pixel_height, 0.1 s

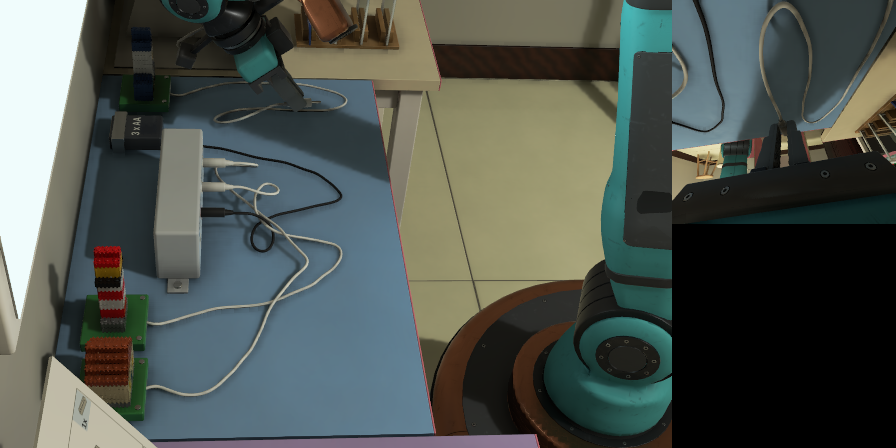R 3 774 1073, 55 82 12, -21 0 98, 11. Camera 827, 5 68 73, 100 -8 0

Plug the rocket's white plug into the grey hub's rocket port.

R292104068500450500490
